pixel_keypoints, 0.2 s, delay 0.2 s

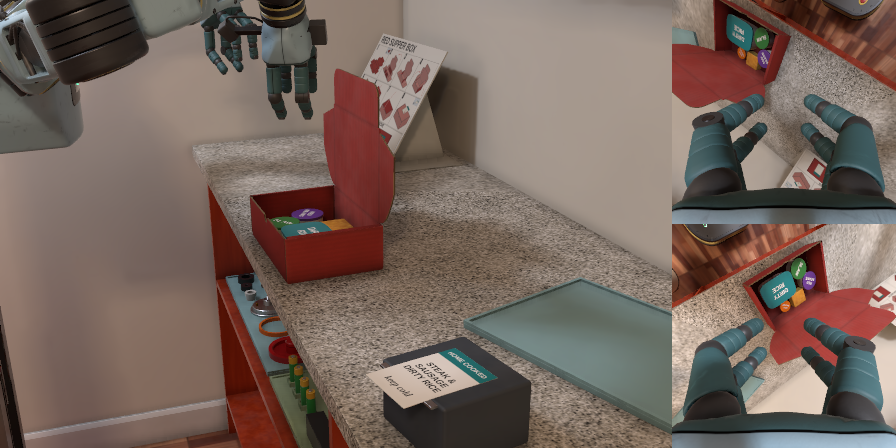R -56 -181 1164, 9 68 73, 9 -73 67, 41, tips 19 -29 131, 19 28 131, -19 28 131, -19 -28 131. L -187 -313 1556, 35 93 -4, -58 25 78, 40, tips 19 28 131, 19 -28 131, -19 -28 131, -19 28 131. Base. Camera 1389, -3 -94 -33

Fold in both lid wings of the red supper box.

R458208499465335499470295499t500500500i500500500m500500500r500500500 L386169498399265499415246499t500501500i500500500m500500500r500500500 B490508503
